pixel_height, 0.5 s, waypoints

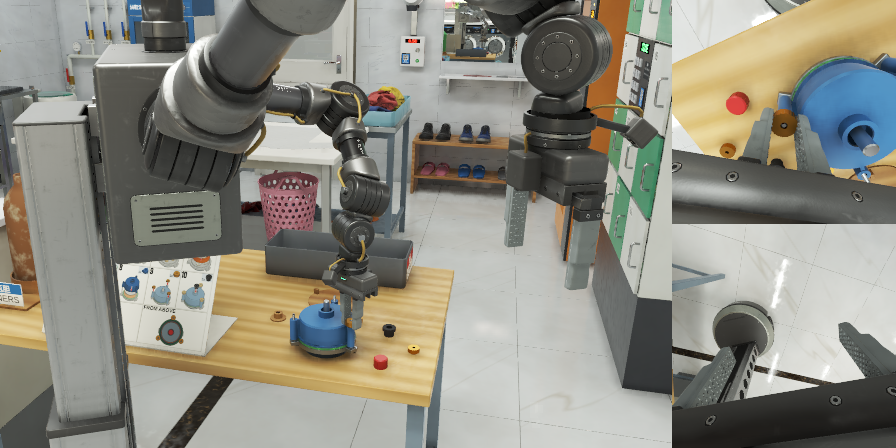R 223 259 649, 0 100 0, 26 0 -96, 110. L 38 669 1279, 0 100 0, -67 0 74, 23. Base. Camera 765, 0 33 94, 100 -1 0

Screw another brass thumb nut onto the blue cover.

R542254505 L350320095500500500517 B500500500
